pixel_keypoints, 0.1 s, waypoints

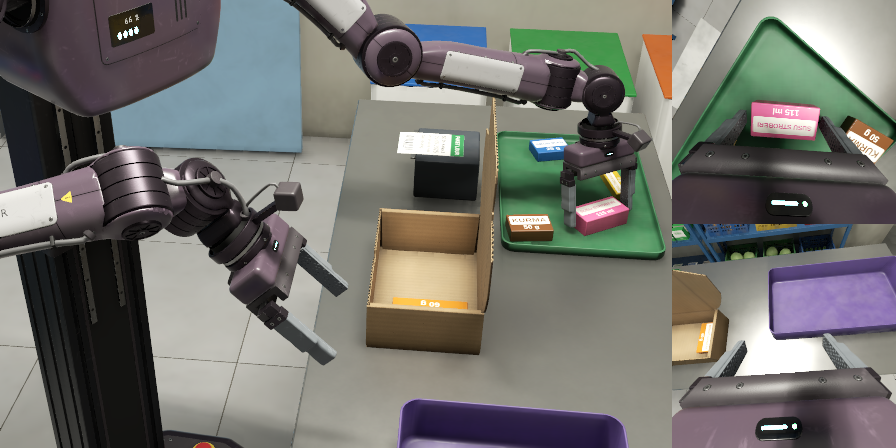R -8 104 1125, 70 63 33, -12 55 -82, 110. L 437 -22 1674, 9 92 39, -90 24 -37, 106. Base. Camera 944, 0 -83 -56

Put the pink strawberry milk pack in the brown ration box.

R416537500500585500486694500 L760377500735490503784468498 B500500500
